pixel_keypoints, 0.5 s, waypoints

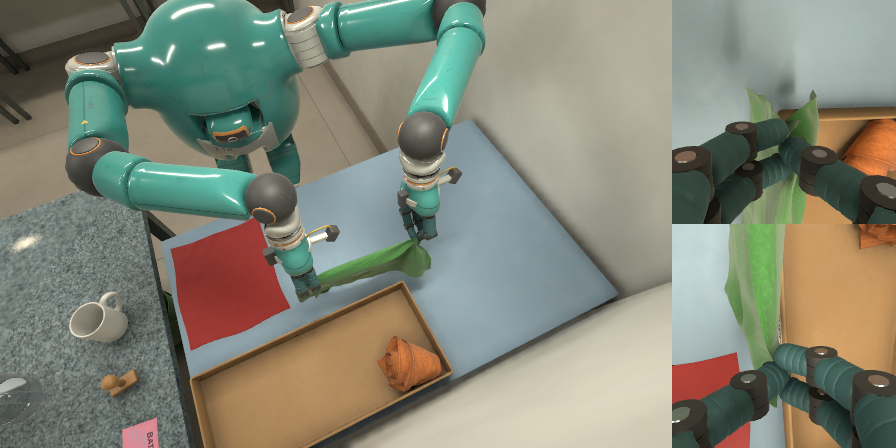R -56 114 654, 15 64 76, 37 67 -64, 0, tips 0 -6 145, 12 3 146, -12 4 146. L 167 16 690, 16 63 76, 38 67 -64, 0, tips 0 6 145, 12 -6 147, -12 -2 147. Base. Camera 833, -5 -45 -89

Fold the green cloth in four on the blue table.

R468582452484638439488651434t500515492i500488494m500488494 L603490454607565438600555442t500482490i500515493m500514493 B500500500
